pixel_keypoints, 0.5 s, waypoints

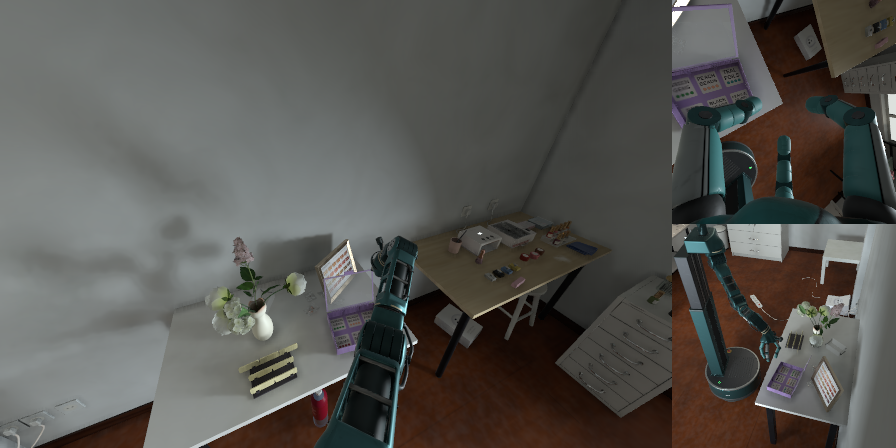R 209 194 815, 39 56 73, 85 10 -52, 60, tips 0 -38 152, 33 19 152, -33 19 152. Base. Head -34 31. Camera 935, 0 -85 -52

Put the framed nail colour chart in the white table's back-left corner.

R549557501544574505568583497t500500500i501500500m500500500 B639500504
